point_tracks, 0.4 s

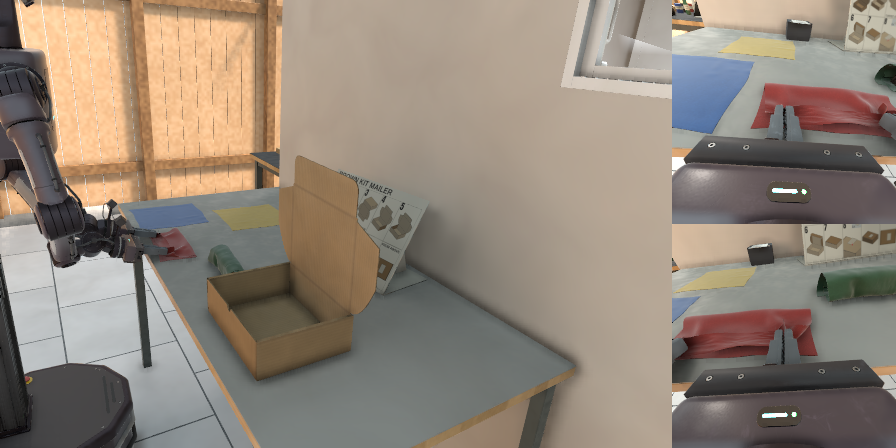R -556 86 1534, 81 13 57, 51 33 -79, 2. L -639 34 1660, 81 12 57, 51 33 -80, 3. Base. Camera 1461, 6 -94 -34
0: (122.1, 246.2, 1.465)
1: (161.1, 248.6, 1.542)
2: (162.6, 251.2, 1.525)
10: (114.1, 228.7, 1.592)
11: (151.9, 233.8, 1.651)
12: (150.6, 231.6, 1.669)
base: (0.000, 0.000, 0.000)

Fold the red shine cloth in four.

0: (121.7, 246.6, 1.464)
1: (160.9, 249.1, 1.540)
2: (162.3, 251.5, 1.524)
10: (113.6, 229.2, 1.592)
11: (151.4, 234.6, 1.651)
12: (150.0, 232.1, 1.671)
